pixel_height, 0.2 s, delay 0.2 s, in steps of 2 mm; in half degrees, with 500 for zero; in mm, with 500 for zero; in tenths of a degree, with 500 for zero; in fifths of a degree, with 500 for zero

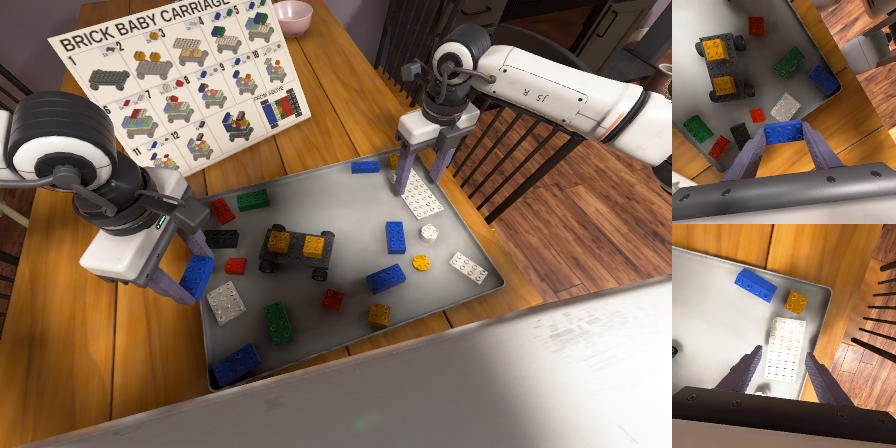R 170 484 422, 0 100 0, 91 0 41, 76. L -213 427 187, 0 100 0, -16 0 -99, 62. Base. Head -14 57. Camera 1290, 0 84 55, 100 0 0

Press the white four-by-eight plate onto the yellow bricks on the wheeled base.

R414189389500500500500 L193274431500500500490 B500500500
